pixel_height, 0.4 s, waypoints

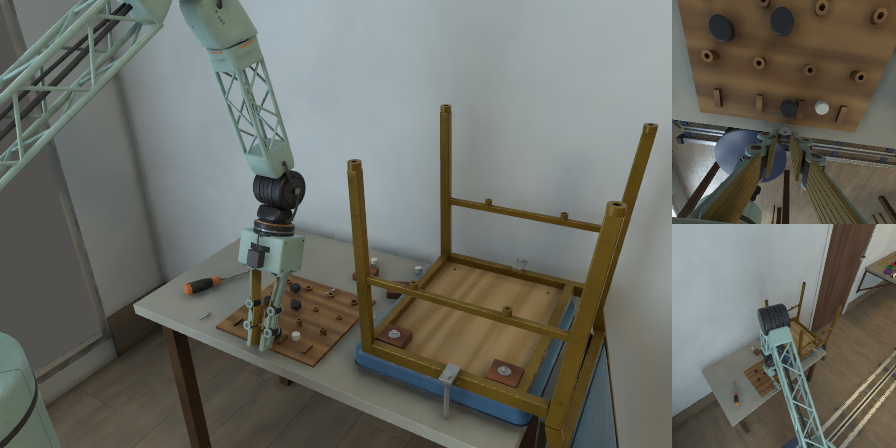R -212 758 984, -19 93 -30, 84 0 -54, 22. Base. Camera 803, -2 44 90, 100 6 0

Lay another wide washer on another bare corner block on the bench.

R255314076501478496497 B500500500
